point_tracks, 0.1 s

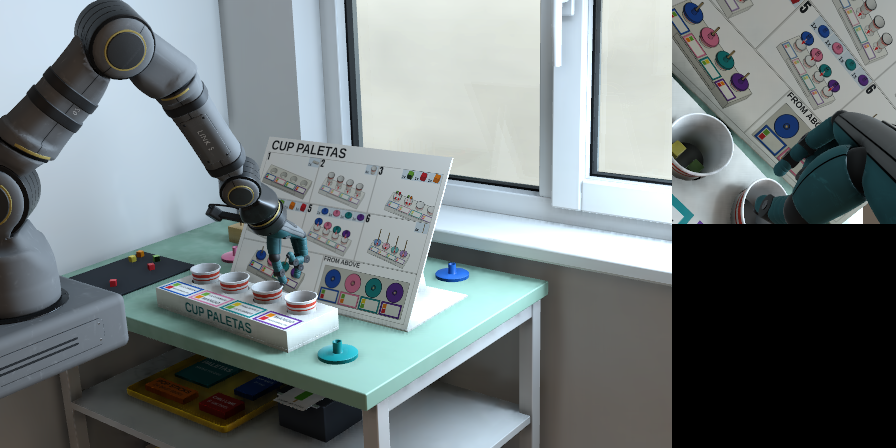R -77 86 1617, 6 96 29, 65 -26 71, 12, tips 12 22 104, 13 56 105, 5 37 62. Base. Camera 640, -6 -96 -29
0: (283.5, 205.3, 1.582)
1: (282.4, 276.9, 1.606)
2: (295.3, 271.4, 1.628)
3: (0.012, 0.022, 0.104)
4: (0.013, 0.056, 0.105)
5: (0.005, 0.037, 0.062)
base: (0.000, 0.000, 0.000)

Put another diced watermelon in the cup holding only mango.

0: (256.4, 192.5, 1.607)
1: (256.4, 263.4, 1.629)
2: (268.2, 257.6, 1.654)
4: (0.013, 0.057, 0.105)
